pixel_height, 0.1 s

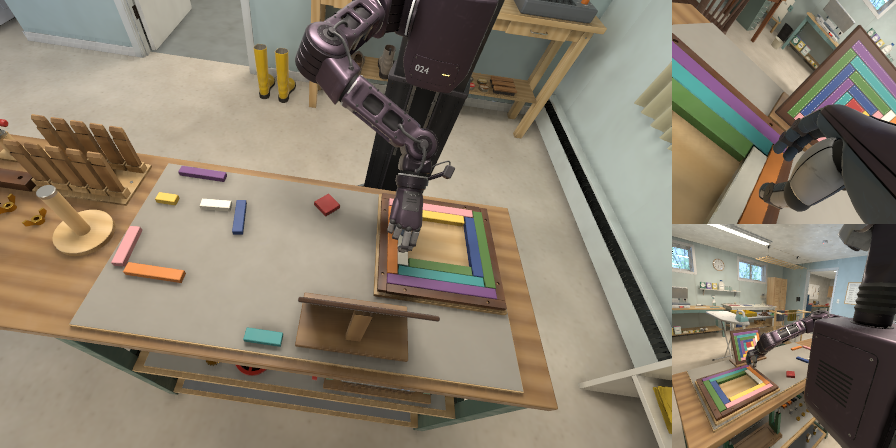R 201 581 390, -2 99 -11, -12 -11 -99, 31, tips 13 18 105, 20 61 106, 5 62 105, -8 33 55, -18 33 50. Base. Camera 665, 7 81 59, 100 -9 0

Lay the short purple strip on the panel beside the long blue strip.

R374227082503500499499t500500500i500501500m500500500r500500500l500500500 B500500500
